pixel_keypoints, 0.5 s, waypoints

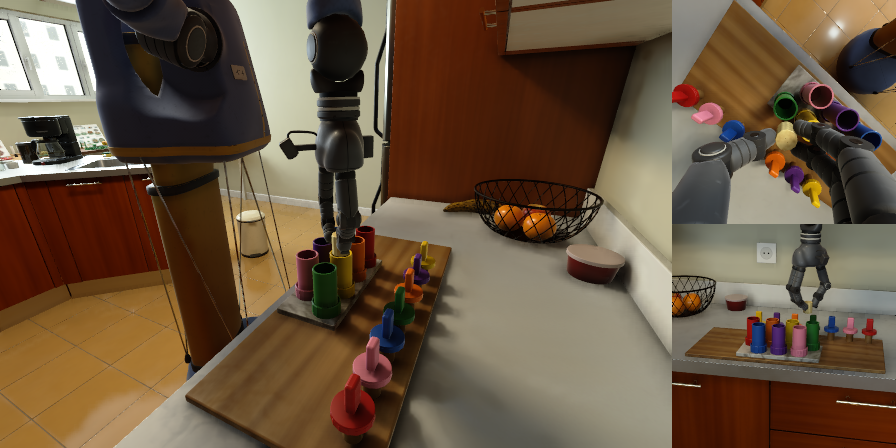R 9 18 499, 3 93 36, -18 -35 92, 19, tips 0 -21 176, 15 21 178, -15 19 178. Base. Camera 365, -2 -93 -37

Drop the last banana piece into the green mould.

R487420499491535513487526485t500504499i500497499m500496499 B500500500
